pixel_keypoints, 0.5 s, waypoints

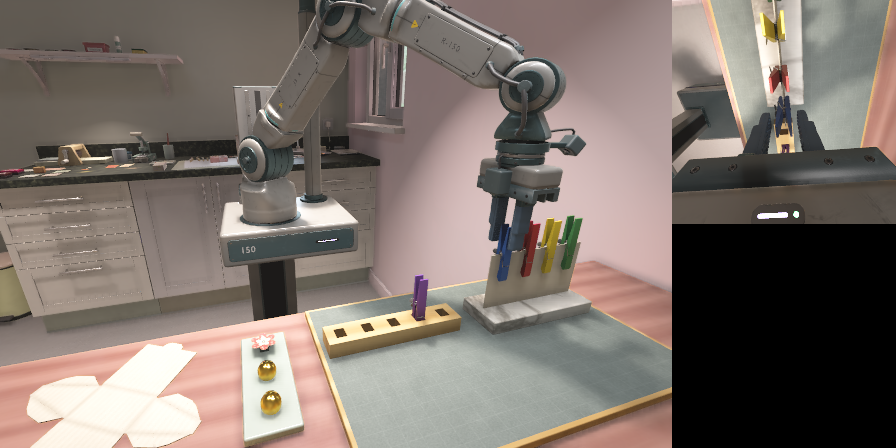R 274 22 521, 1 94 34, 28 32 -90, 32. Base. Camera 363, -1 -94 -33

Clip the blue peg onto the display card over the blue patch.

R684312476651426511694442442 B501500500
